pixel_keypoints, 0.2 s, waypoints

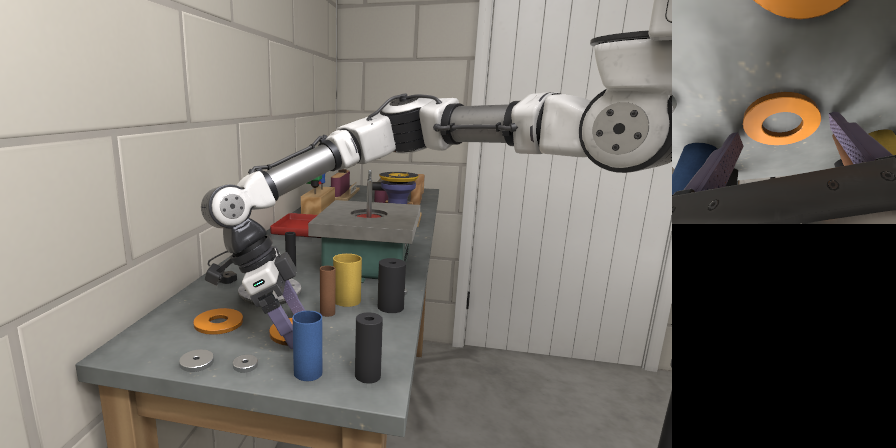R -68 165 762, 46 86 25, -3 -26 96, 100. Base. Camera 377, 0 -97 -26

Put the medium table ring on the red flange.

R423556500457663527460629476 B500500500
